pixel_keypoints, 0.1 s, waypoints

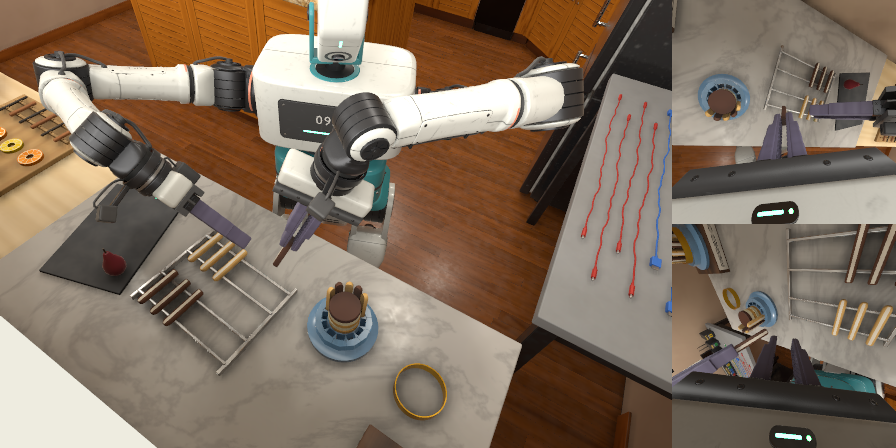R -175 24 707, 60 55 58, -58 -20 79, 27. L -73 26 648, -41 53 74, -90 -37 -23, 9. Base. Camera 1618, 5 -63 -77

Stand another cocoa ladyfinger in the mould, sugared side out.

R349461507408517528390524508 L481468465460535479474541472 B501500500
